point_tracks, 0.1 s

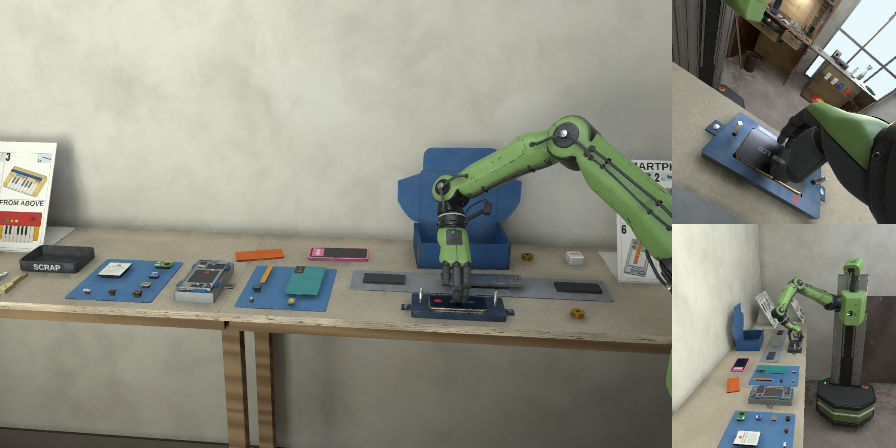R 266 147 1466, 2 95 32, -9 32 -94, 33, tips 15 23 125, 24 71 126, 6 71 125, -10 40 66. Base. Camera 675, 0 -94 -34
0: (460.0, 239.0, 1.428)
1: (456.9, 286.0, 1.491)
2: (458.8, 296.1, 1.441)
3: (0.015, 0.023, 0.125)
4: (0.024, 0.071, 0.126)
5: (0.006, 0.071, 0.125)
6: (-0.010, 0.040, 0.066)
base: (0.000, 0.000, 0.000)

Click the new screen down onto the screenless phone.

0: (459.9, 239.9, 1.429)
1: (456.9, 287.3, 1.489)
2: (458.7, 296.5, 1.444)
3: (0.015, 0.026, 0.124)
4: (0.023, 0.067, 0.125)
5: (0.006, 0.069, 0.124)
